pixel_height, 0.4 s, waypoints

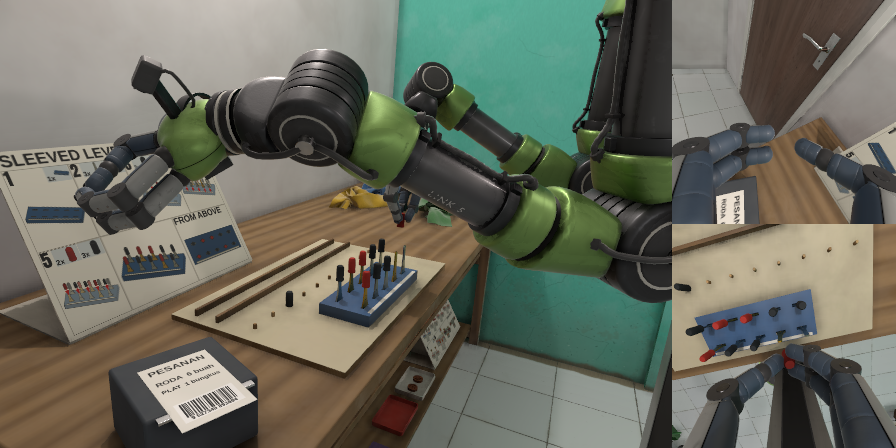R 127 205 828, 0 100 0, 59 0 81, 2, tips 0 -8 145, 12 10 146, -12 11 146. L -229 102 422, -84 51 -20, -39 -32 86, 20, tips 0 19 130, 12 -18 131, -12 -18 130. Base. Camera 364, 1 27 96, 100 -4 0

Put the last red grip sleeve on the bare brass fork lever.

R399217152499500500499t500502500i500498499m500497499 L086198262500500500501t500500500i500500500m500500500 B500500500
